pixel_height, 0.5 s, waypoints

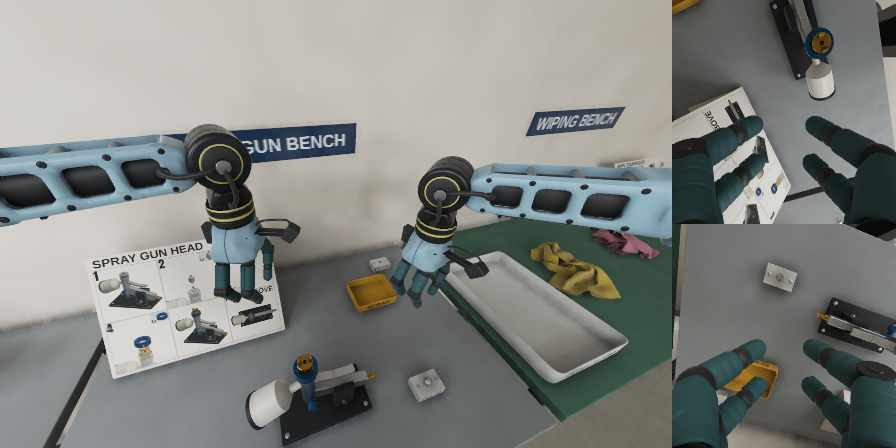R 159 353 311, 0 100 1, -79 1 -61, 29, tips 19 -22 131, 19 23 131, -19 23 131, -19 -23 131. L -144 304 277, -1 100 0, -6 0 -100, 33, tips 19 25 130, 19 -25 130, -19 -25 130, -19 25 130. Base. Camera 634, 0 54 84, 100 0 0

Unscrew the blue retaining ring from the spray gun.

R415310237500494500494t500502499i500496499m500496499r500504499 L288341252500581499512t500506501i500494502m500494502r500506502 B500500500
